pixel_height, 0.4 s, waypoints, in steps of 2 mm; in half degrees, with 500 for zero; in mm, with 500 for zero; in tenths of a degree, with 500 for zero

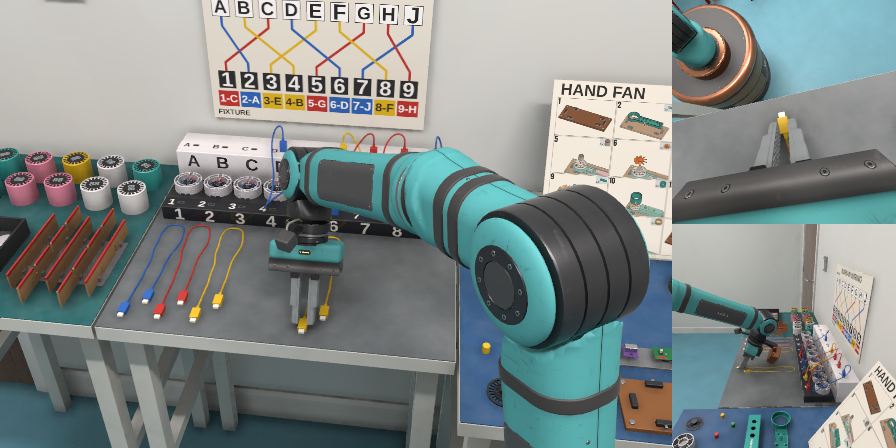R -52 790 828, -6 88 -46, -99 0 13, 13. Base. Camera 1607, 0 59 81, 100 0 0

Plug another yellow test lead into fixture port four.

R299287425528500496487 B500500500
